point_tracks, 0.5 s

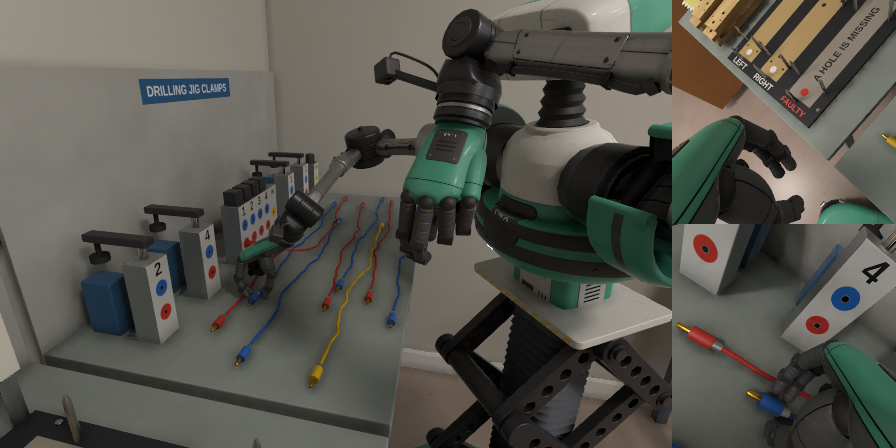R -174 149 858, -3 96 28, -96 -11 25, 25, tips 15 27 124, 24 67 125, 6 67 125, -10 40 66, -22 39 60. L 106 20 469, 9 81 58, 50 -54 68, 24, tips 15 -27 124, 24 -67 125, 7 -67 125, -10 -41 66, -21 -39 60. Base. Camera 1310, 0 -94 -35
0: (254.1, 239.1, 0.825)
1: (264.7, 292.7, 0.853)
2: (246.0, 289.6, 0.864)
3: (0.015, 0.027, 0.124)
4: (0.024, 0.067, 0.125)
5: (0.006, 0.067, 0.125)
6: (-0.010, 0.040, 0.066)
7: (-0.022, 0.039, 0.060)
10: (428.9, 147.6, 0.398)
11: (429.9, 229.6, 0.483)
12: (417.0, 250.9, 0.454)
13: (0.015, -0.027, 0.124)
14: (0.024, -0.067, 0.125)
15: (0.007, -0.067, 0.125)
16: (-0.010, -0.041, 0.066)
17: (-0.021, -0.039, 0.060)
base: (0.000, 0.000, 0.000)

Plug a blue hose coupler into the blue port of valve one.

0: (255.1, 242.3, 0.828)
1: (263.6, 295.3, 0.857)
2: (248.7, 292.8, 0.866)
3: (0.016, 0.036, 0.122)
4: (0.023, 0.062, 0.124)
5: (0.006, 0.062, 0.123)
6: (-0.010, 0.040, 0.065)
7: (-0.021, 0.039, 0.059)
10: (429.7, 147.2, 0.399)
11: (430.5, 229.2, 0.484)
12: (417.6, 250.5, 0.454)
14: (0.024, -0.066, 0.126)
15: (0.007, -0.066, 0.125)
16: (-0.010, -0.041, 0.067)
17: (-0.022, -0.039, 0.060)
